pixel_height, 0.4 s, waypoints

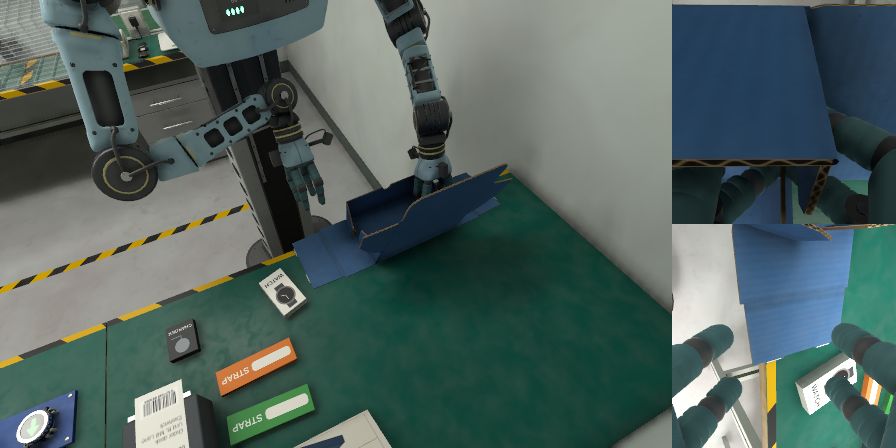R -87 541 494, 21 87 -45, 37 -50 -79, 55, tips 19 -36 131, 19 35 131, -19 34 131, -19 -35 131. L 223 636 550, 16 94 -29, 90 -2 43, 0, tips 18 14 130, 19 1 128, -19 -7 130, -19 7 130. Base. Camera 659, -4 79 61, 100 5 0

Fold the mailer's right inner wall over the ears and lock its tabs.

R290223047470501480506t500498500i500504500m500505500r500496500 L431204013500500502500t500488496i500511495m500516492r500483491 B500500500
